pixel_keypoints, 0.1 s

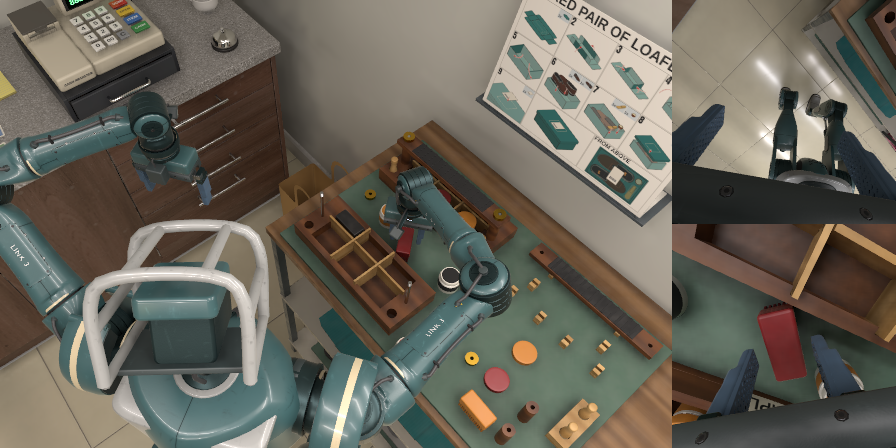R 168 29 1395, 1 55 83, -97 -19 13, 52. L -308 -65 1135, 1 55 83, 96 23 -16, 110. Base. Camera 1254, 0 -55 -83

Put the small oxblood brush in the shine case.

R573477504583523504554514504 L327389500 B500500500
